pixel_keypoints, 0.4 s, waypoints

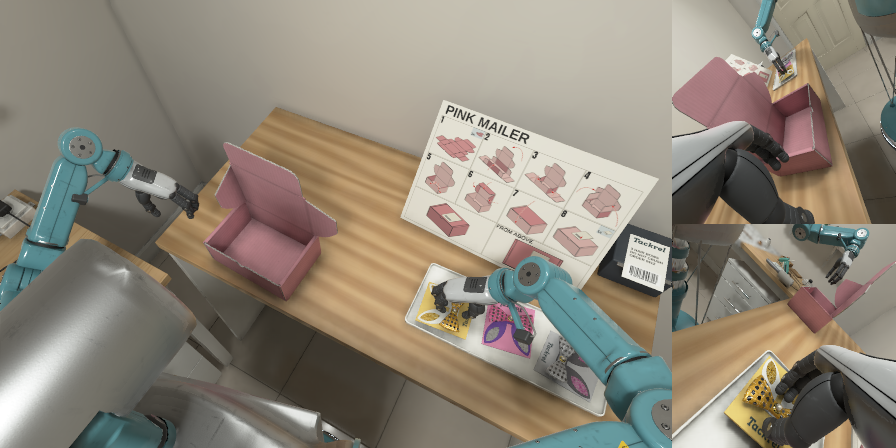R 249 180 867, 5 55 83, -92 -31 26, 31, tips 15 25 124, 21 71 126, 4 71 125. L -359 -26 917, 6 55 84, -100 1 6, 62, tips 15 -8 125, 21 -85 126, 4 -85 126. Base. Camera 873, -6 -55 -83

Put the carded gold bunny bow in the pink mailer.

R606569458605615465588605461t501512497i500492498m500495499 L314429500318481500357481500t500500500i500500500m500500500 B500500500
